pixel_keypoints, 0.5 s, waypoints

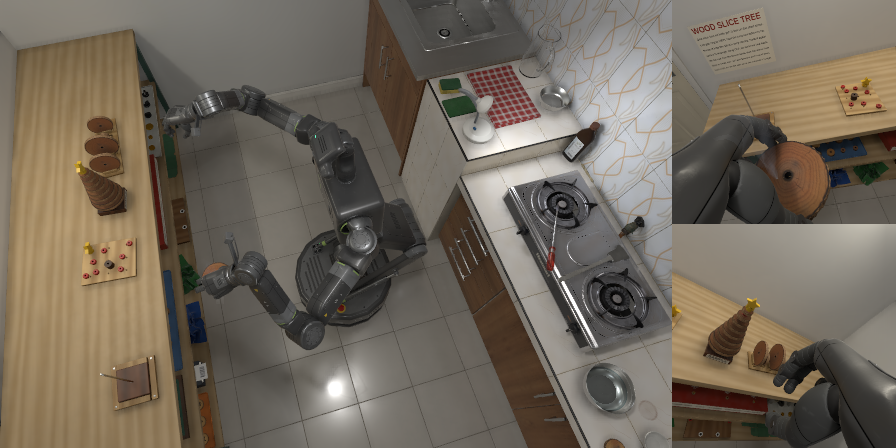R -558 -319 1525, -26 39 88, -96 -22 -19, 28, tips 15 25 124, 24 68 125, 6 69 125, -10 40 66, -22 39 60. L -362 161 1310, -20 6 98, 88 -43 21, 89, tips 15 5 124, 24 -98 125, 6 -99 126, -10 -43 56, -22 -42 51. Base. Camera 1642, 1 -43 -90

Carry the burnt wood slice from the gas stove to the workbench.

R342333501349366500338362501t500499500i500500500m500500499r500500500l500500500 L378580501395566500366587502t501486501i499510501m500505500r500500500l501502502 B519372481
